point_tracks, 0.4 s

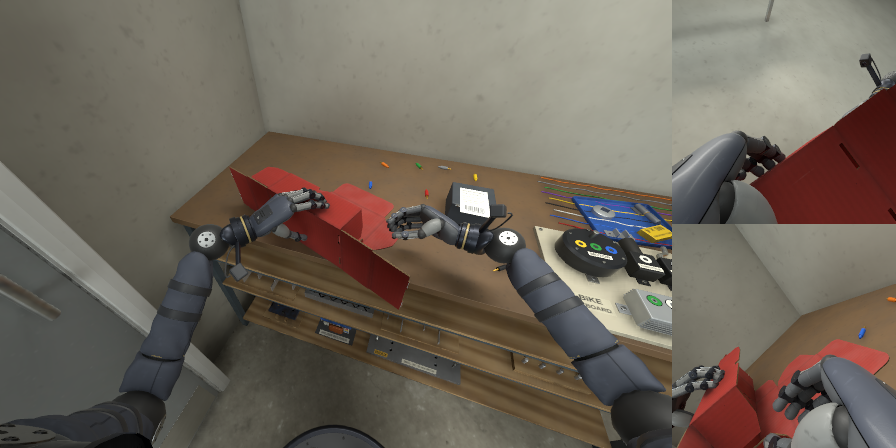R 138 10 596, -96 27 7, -16 -75 64, 22, tips 15 28 125, 21 65 126, 4 65 125, -12 66 122, -27 68 109. L -56 -6 604, 70 15 70, -52 77 36, 86, tips 15 2 125, 21 -99 125, 4 -99 125, -12 -98 122, -28 -97 106. Base. Head 8 45. Camera 1366, 0 -71 -71
0: (445.3, 213.1, 0.587)
1: (397.1, 234.2, 0.582)
2: (391.5, 220.6, 0.609)
3: (0.015, 0.028, 0.125)
4: (0.021, 0.065, 0.126)
5: (0.004, 0.065, 0.125)
6: (-0.012, 0.066, 0.122)
7: (-0.027, 0.068, 0.109)
10: (266.3, 211.5, 0.520)
11: (300.7, 237.4, 0.623)
12: (322.8, 202.5, 0.585)
13: (0.015, 0.002, 0.125)
14: (0.021, -0.099, 0.125)
15: (0.004, -0.099, 0.125)
16: (-0.012, -0.098, 0.122)
17: (-0.028, -0.097, 0.106)
base: (0.000, 0.000, 0.000)
head: (0.139, 0.786)

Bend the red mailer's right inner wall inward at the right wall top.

0: (475.6, 237.2, 0.526)
1: (423.0, 265.2, 0.511)
2: (411.3, 235.2, 0.569)
3: (0.015, 0.008, 0.125)
4: (0.021, 0.085, 0.126)
5: (0.004, 0.085, 0.125)
6: (-0.012, 0.086, 0.122)
7: (-0.027, 0.085, 0.109)
10: (267.5, 213.8, 0.525)
11: (302.1, 237.8, 0.625)
12: (321.5, 208.7, 0.594)
14: (0.021, -0.086, 0.127)
15: (0.005, -0.086, 0.125)
16: (-0.012, -0.097, 0.122)
17: (-0.028, -0.098, 0.106)
